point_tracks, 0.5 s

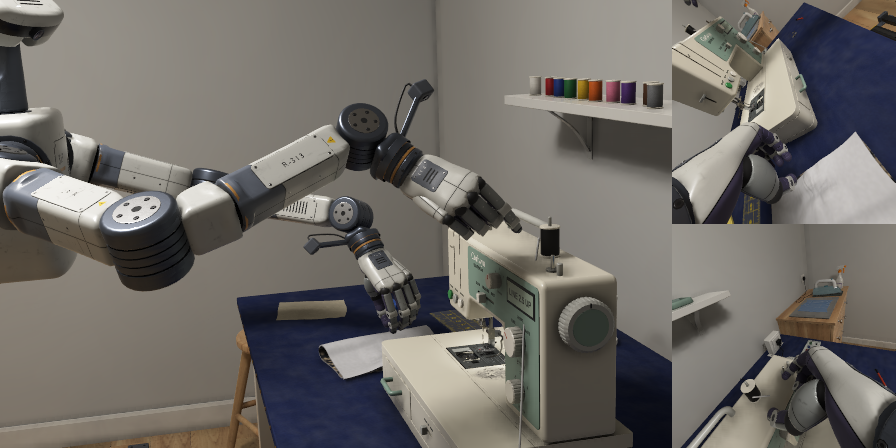R 221 -4 1158, 72 56 41, 38 17 -91, 29, tips 15 16 124, 15 77 125, 6 44 74, -10 40 66, -21 39 60. L 103 187 1622, 22 94 25, -43 -14 89, 19, tips 15 -30 124, 21 -63 125, 4 -64 125, -13 -64 122, -28 -66 109. Base. Camera 1342, -5 -98 -20
0: (439.5, 167.8, 1.109)
1: (489.5, 217.2, 1.180)
2: (509.8, 223.1, 1.136)
3: (0.015, 0.016, 0.124)
4: (0.015, 0.077, 0.125)
5: (0.006, 0.044, 0.074)
6: (-0.010, 0.040, 0.066)
7: (-0.021, 0.039, 0.060)
10: (376.7, 262.9, 1.591)
11: (385.0, 319.7, 1.639)
12: (394.9, 324.7, 1.604)
13: (0.015, -0.030, 0.124)
14: (0.021, -0.063, 0.125)
15: (0.004, -0.064, 0.125)
16: (-0.013, -0.064, 0.122)
17: (-0.028, -0.066, 0.109)
base: (0.000, 0.000, 0.000)

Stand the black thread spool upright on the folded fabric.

0: (439.4, 167.6, 1.109)
1: (489.3, 216.9, 1.180)
2: (509.7, 222.8, 1.136)
3: (0.014, 0.017, 0.124)
6: (-0.010, 0.040, 0.065)
10: (342.8, 235.6, 1.658)
11: (351.6, 290.9, 1.706)
12: (360.4, 295.1, 1.672)
13: (0.015, -0.029, 0.124)
